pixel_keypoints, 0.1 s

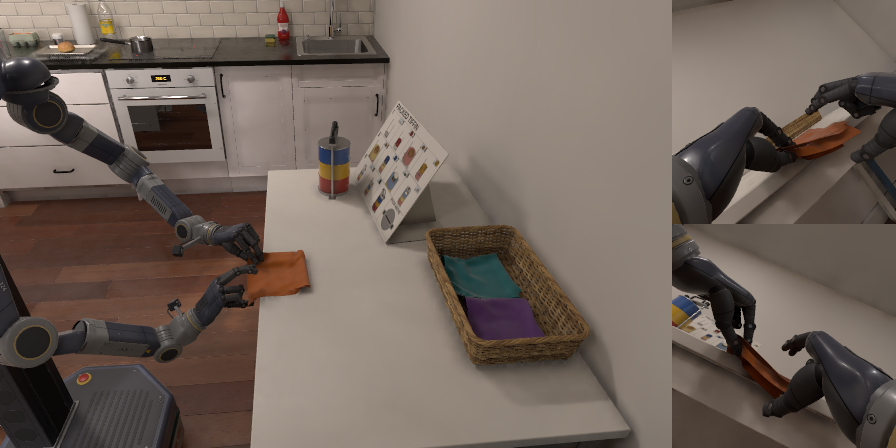R -213 156 1143, 89 -11 44, 14 -86 -49, 89, tips 15 -5 124, 24 99 126, 6 99 125, -10 40 66, -21 39 60. L -207 91 1205, 75 66 -4, -47 57 67, 0, tips 16 -35 126, 26 -48 125, 9 -51 128, -10 -43 56, -22 -42 51. Base. Camera 1604, 0 -83 -55

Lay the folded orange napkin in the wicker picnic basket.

R371602510419615507420561502t500500500i500500500m500501500r500500500l501500499 L387506500t501473490i495510496m496514492r500500500l500500500 B500500500
